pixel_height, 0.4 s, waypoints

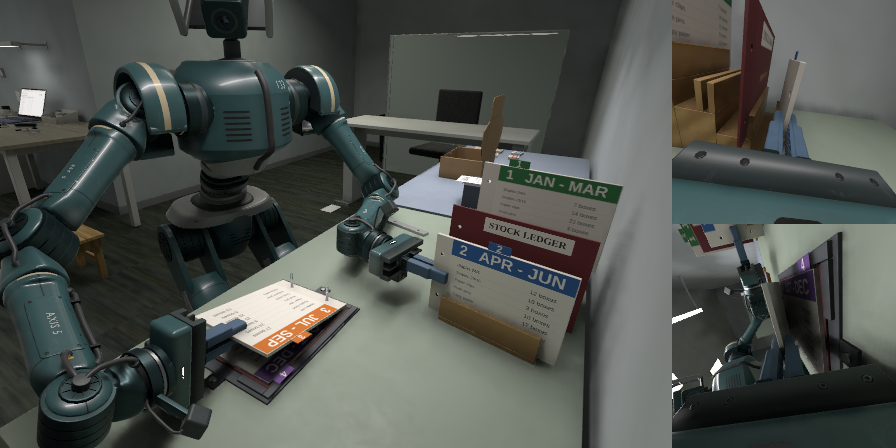R -141 357 438, 53 19 83, -10 98 -16, 5. L 188 327 555, 73 0 -69, -69 0 -73, 5. Base. Camera 410, 1 39 92, 100 -1 0

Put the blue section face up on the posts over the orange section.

R235330053498500501523 L435252118500500500495 B500500500
